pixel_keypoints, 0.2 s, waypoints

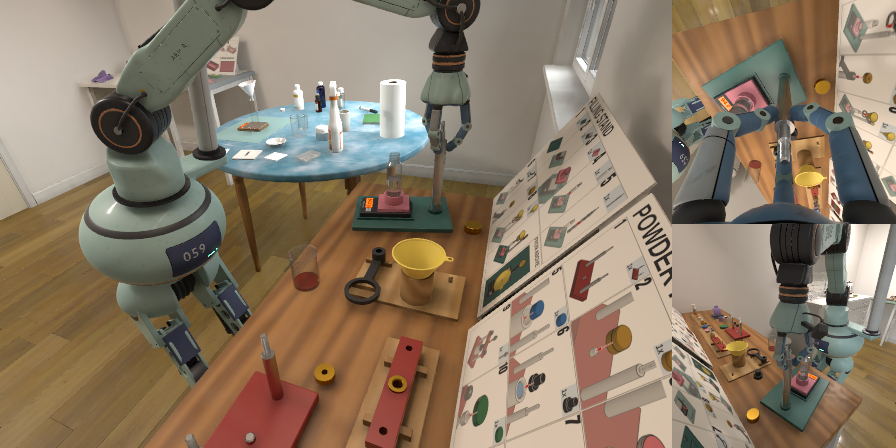R 221 -166 786, 6 85 52, 43 45 -78, 15, tips 0 -16 145, 14 8 146, -13 8 146. Base. Camera 463, -6 -85 -53

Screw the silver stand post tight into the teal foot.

R608293501601379494606384508t500518490i475487484m524485484
